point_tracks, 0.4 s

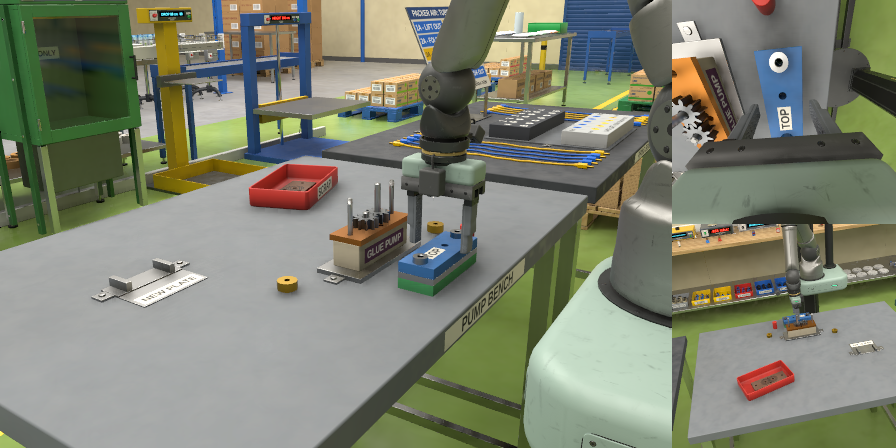R 154 22 940, 1 95 32, 82 17 -54, 72. Base. Camera 383, -1 -95 -32
0: (442.7, 158.5, 0.901)
1: (412.0, 232.3, 0.964)
2: (468.3, 243.9, 0.915)
base: (0.000, 0.000, 0.000)

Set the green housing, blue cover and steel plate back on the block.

0: (441.5, 185.5, 0.914)
1: (411.3, 256.6, 0.977)
2: (466.8, 269.2, 0.927)
